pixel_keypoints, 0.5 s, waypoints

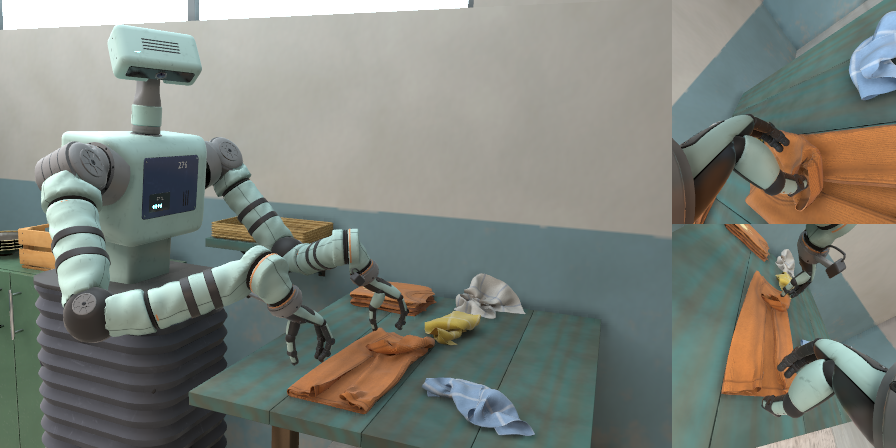R -54 248 1168, -2 99 16, 86 -7 51, 37, tips 13 15 104, 18 64 105, 3 64 105. L 113 223 1379, -3 99 16, -95 2 -30, 44, tips 13 -11 104, 18 -67 105, 4 -68 106. Base. Camera 1324, 3 -99 -16

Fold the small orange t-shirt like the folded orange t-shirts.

R461608519453706512468693525t500500500i500500500m500500500 L555600497540682494565676501t500500500i500500500m500500500 B500500500
